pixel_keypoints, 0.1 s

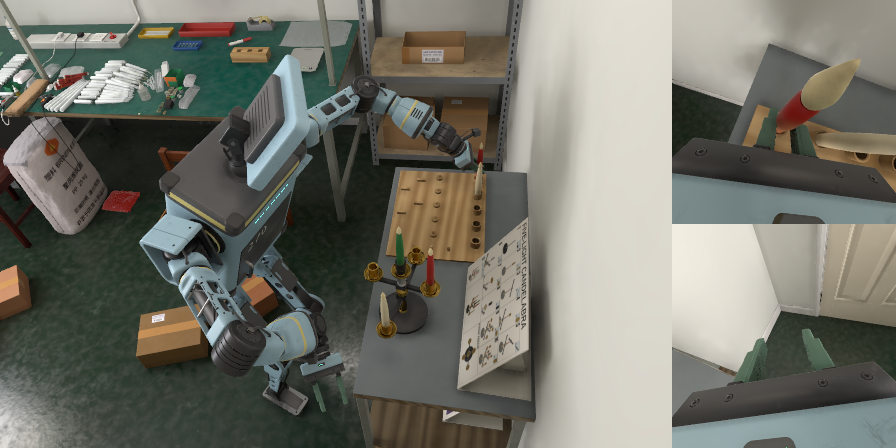R -6 477 1452, 31 93 -17, -95 30 -10, 50. L 517 -196 1956, 73 50 47, -8 74 -66, 18. Base. Camera 1445, -12 -67 -73

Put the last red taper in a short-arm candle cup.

R483699500 L621382491643414493642407490
